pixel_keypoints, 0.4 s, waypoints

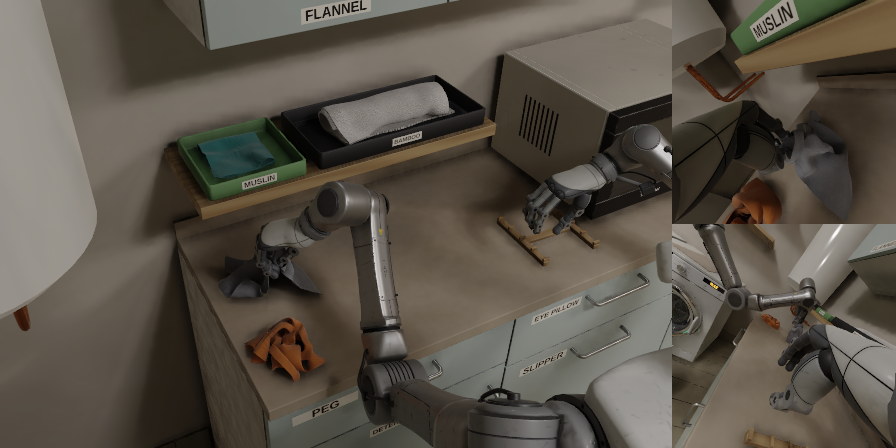R 439 7 1427, -35 81 48, -89 -13 -43, 44, tips 14 21 135, 25 81 135, 7 81 136, -12 82 132. L -111 79 1365, -8 69 72, 99 14 -2, 0, tips 19 -53 130, 28 -64 136, 5 -57 133, -11 -56 131. Base. Camera 996, -1 -80 -61

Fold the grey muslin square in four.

R739431500720506499698500501t500500500i500500500m500499500r500498500 L455467485455534485445531485t503474485i492526488m500508497r500500500 B501500500
